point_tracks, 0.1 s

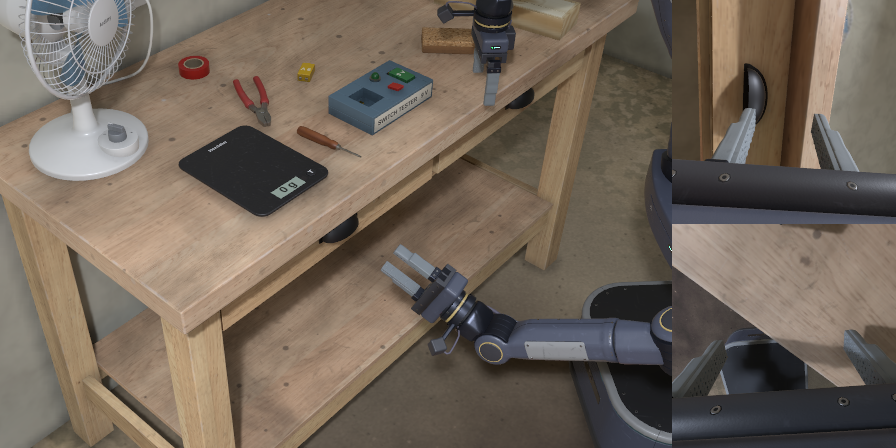R 285 -273 1715, 0 76 65, -5 -65 76, 110. L 104 65 1562, -80 -60 7, 31 -51 -80, 52. Camera 1096, 0 -76 -65
0: (490.0, 24.9, 1.637)
1: (489.0, 99.5, 1.666)
2: (477.1, 64.0, 1.764)
10: (449.3, 301.8, 1.553)
11: (402.0, 250.3, 1.533)
12: (386.9, 269.8, 1.591)

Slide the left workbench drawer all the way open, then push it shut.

done
